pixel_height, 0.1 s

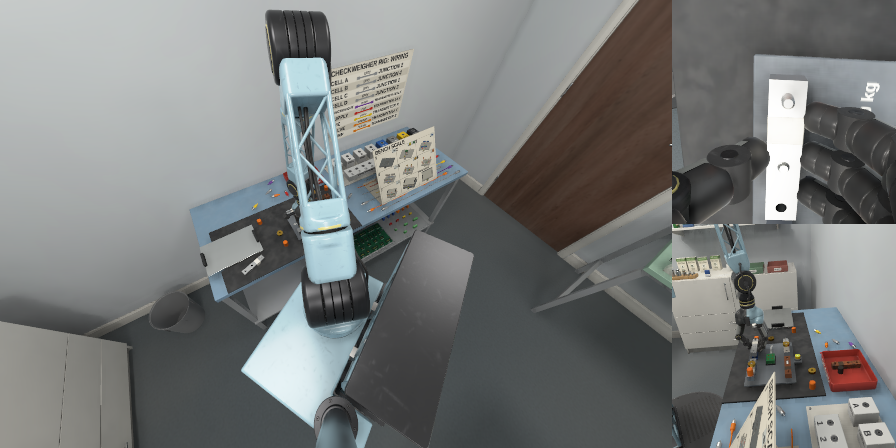R -136 894 617, 0 100 0, -51 -1 86, 19, tips 0 -22 175, 30 20 178, 0 20 178, -30 20 178. Base. Camera 968, 0 82 57, 100 0 0

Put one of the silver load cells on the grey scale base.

R307225069500500500485t500515494i500492497m500492497r500492497 B500500500
